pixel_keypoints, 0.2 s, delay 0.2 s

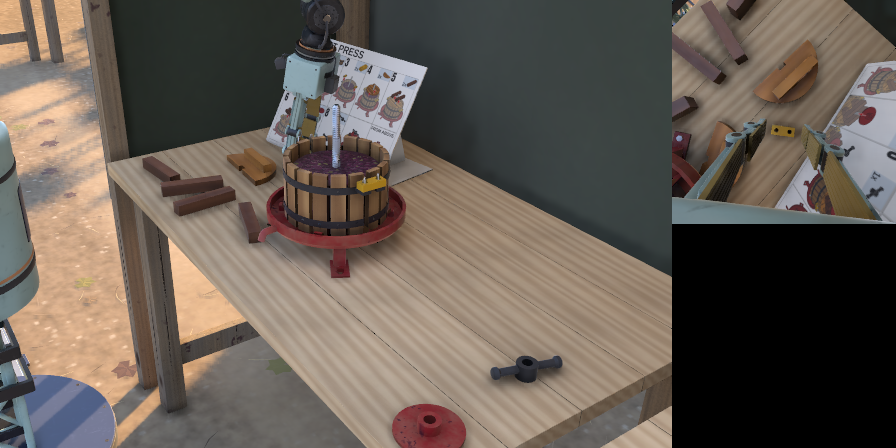R -87 -170 1809, -17 83 53, 38 -43 81, 70. Camera 1531, 0 -88 -47

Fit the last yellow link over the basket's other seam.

R470323501454403501470383501
